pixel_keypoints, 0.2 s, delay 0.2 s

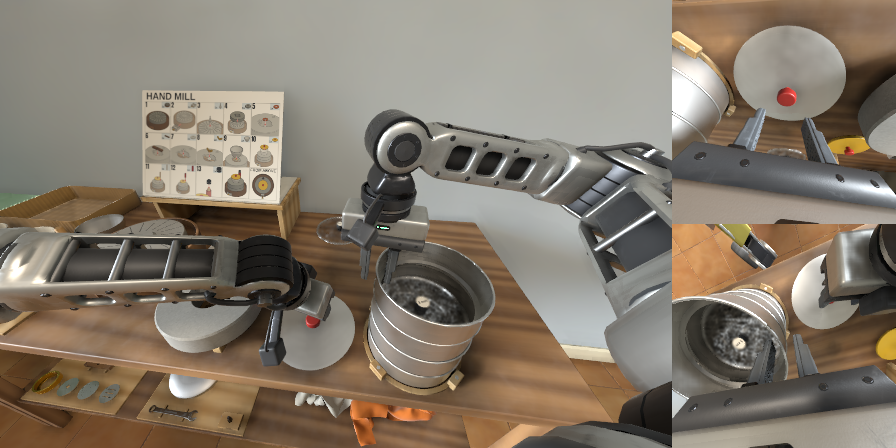R 67 80 374, 0 83 56, -97 -14 20, 26. L -48 157 437, 16 52 84, -93 -21 31, 52. Base. Camera 453, 0 -83 -56

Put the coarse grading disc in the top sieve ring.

R549467482 L454594500458611500491629500 B500500500
